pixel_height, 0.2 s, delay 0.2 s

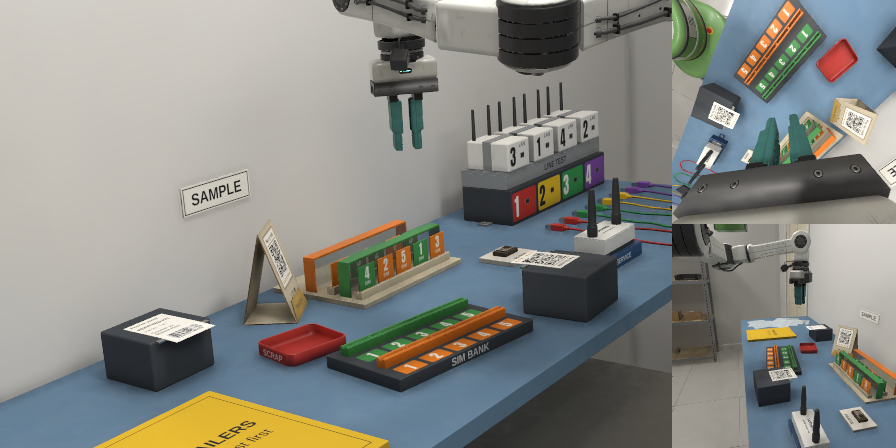R 82 308 1657, 0 100 0, -100 0 -9, 18. Base. Camera 607, -2 25 97, 100 8 0

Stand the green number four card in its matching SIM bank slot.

R425169248500536499501 B500500500
